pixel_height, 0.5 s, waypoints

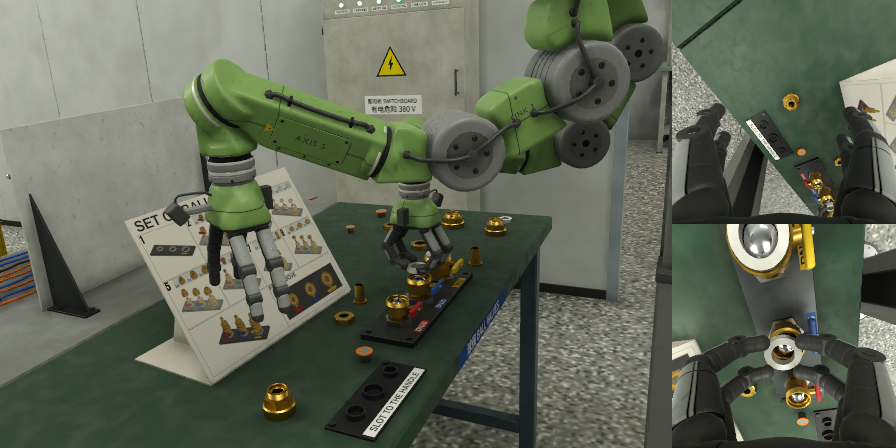R 127 454 1153, 0 100 0, 77 0 -63, 24, tips 18 -21 130, 18 19 131, -18 17 130, -18 -19 131. L -143 317 776, 0 100 0, -51 0 86, 126, tips 18 74 147, 18 -74 147, -18 -74 147, -18 74 147. Base. Camera 532, -2 29 96, 100 8 0

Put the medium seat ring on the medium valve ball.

R418273069500500500485t500502499i500496498m500495498r500504498 L246288215 B500500500
